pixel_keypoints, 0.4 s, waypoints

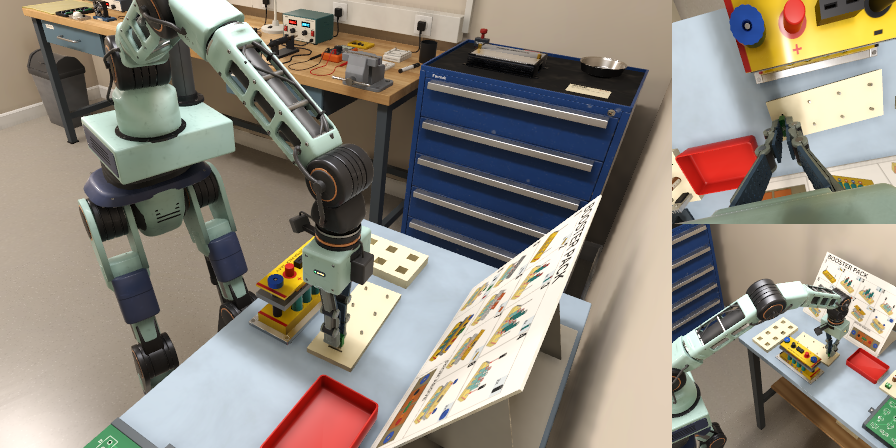R -1 170 795, -2 83 56, 51 -47 72, 8. Base. Camera 1488, 3 -83 -56

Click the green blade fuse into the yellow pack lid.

R488502508481598514492592499
